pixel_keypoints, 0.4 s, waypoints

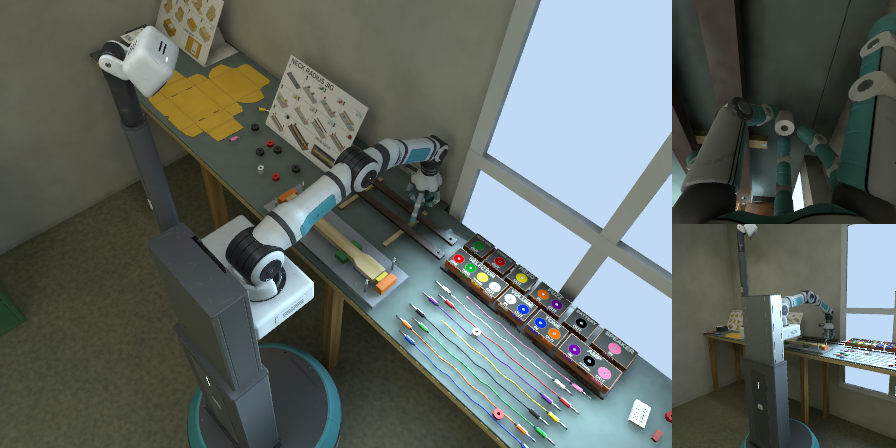R 311 -88 1899, -3 62 78, 100 9 -3, 34, tips 0 -25 146, 112 -36 130, 15 21 147, -15 20 146, -112 -36 130. Base. Camera 1446, 3 -62 -78

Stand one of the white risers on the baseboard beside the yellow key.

R590428500578461500591463500t500505500i501500500m497496500r502497501l499499499 B500500500
